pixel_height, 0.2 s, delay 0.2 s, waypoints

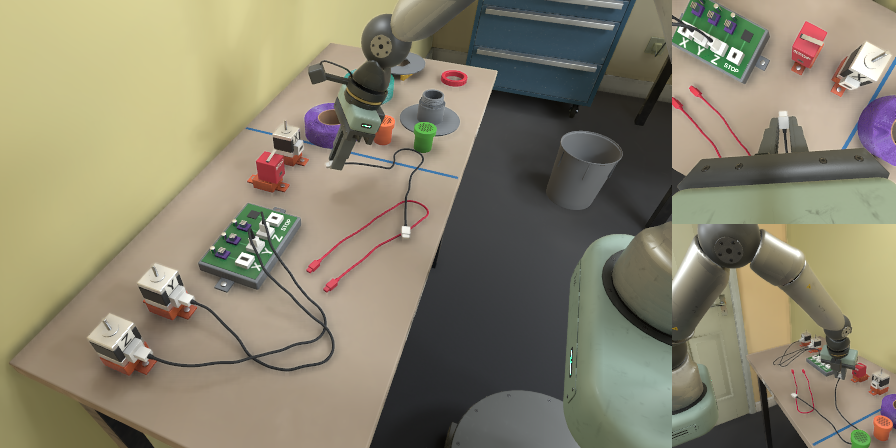R -1 498 677, -34 94 -7, -19 1 98, 14. Camera 578, 0 70 71, 100 1 0

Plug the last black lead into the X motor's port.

R327146062500556500486
